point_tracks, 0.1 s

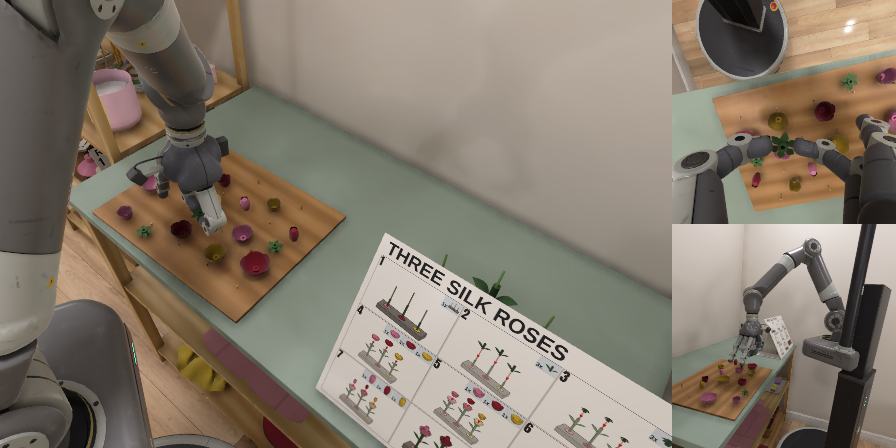R -249 -14 861, -9 70 71, -60 -61 52, 24, tips 0 -26 158, 30 101 174, 0 21 160, -30 109 169. Camera 764, 3 -67 -74
0: (191.0, 163.7, 0.776)
1: (205.0, 222.5, 0.849)
2: (194.2, 208.2, 0.872)
3: (0.000, -0.026, 0.158)
4: (0.030, 0.101, 0.174)
5: (0.000, 0.021, 0.160)
6: (-0.030, 0.109, 0.169)

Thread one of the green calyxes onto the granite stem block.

0: (209.5, 151.7, 0.772)
1: (218.5, 209.4, 0.850)
2: (213.3, 199.2, 0.866)
3: (0.000, -0.023, 0.156)
4: (0.030, 0.101, 0.173)
5: (0.000, 0.016, 0.158)
